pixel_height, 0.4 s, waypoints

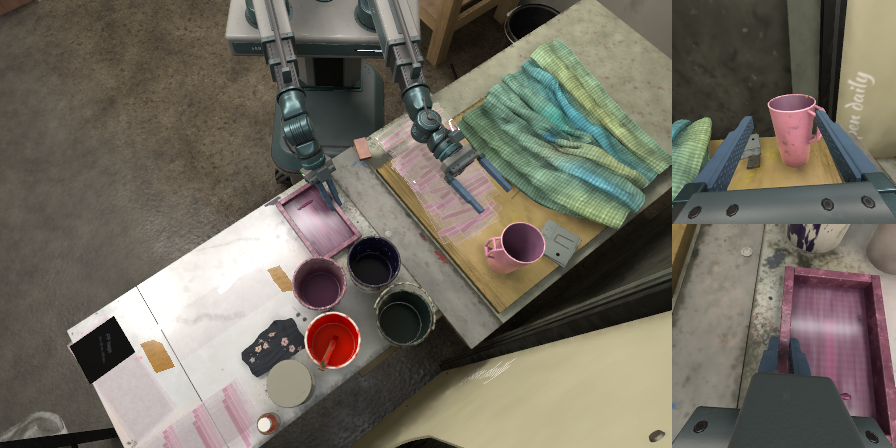R -17 1135 501, 36 79 -49, -81 0 -59, 13. L 356 958 439, 61 5 -79, -79 -1 -61, 80. Camera 1153, -1 93 36, 100 1 0

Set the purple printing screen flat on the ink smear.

R333203017501498500520 L492196194500500500500
